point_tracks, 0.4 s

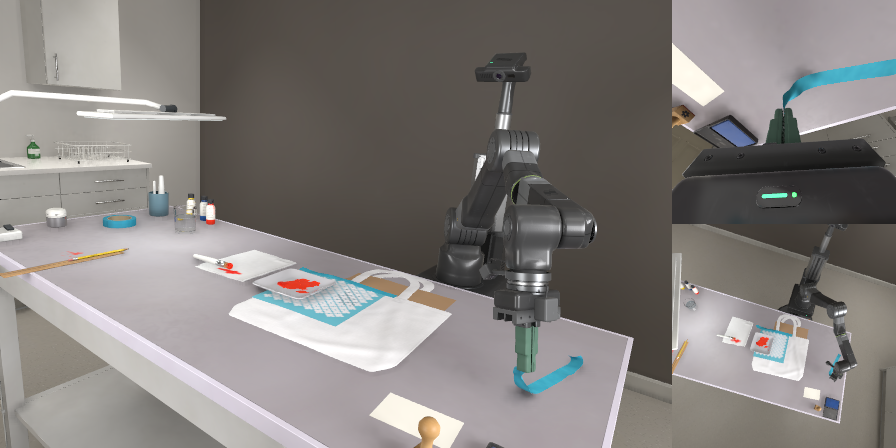R 312 229 744, -2 100 -1, 86 3 51, 1. Camera 450, 7 -97 -23
0: (526.4, 289.5, 0.746)
1: (521.0, 363.5, 0.739)
2: (529.4, 361.8, 0.749)

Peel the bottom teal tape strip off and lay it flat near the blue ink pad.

0: (517.4, 307.2, 0.738)
1: (512.2, 382.0, 0.733)
2: (519.4, 379.7, 0.744)
